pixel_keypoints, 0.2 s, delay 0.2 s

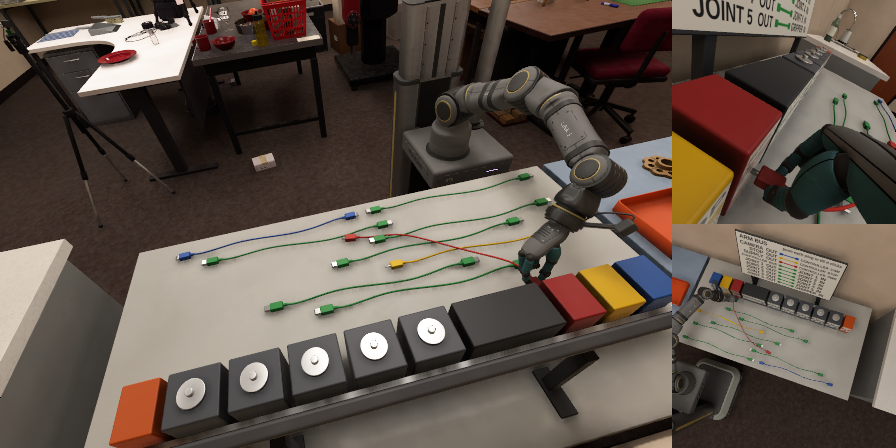R 393 110 617, 17 88 44, -97 22 -7, 3, tips 13 29 104, 13 51 105, 6 37 54. Base. Camera 611, -9 -68 -72

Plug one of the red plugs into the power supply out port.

R711506490705586489697588491t506532482i507469481m500500500 B500500500
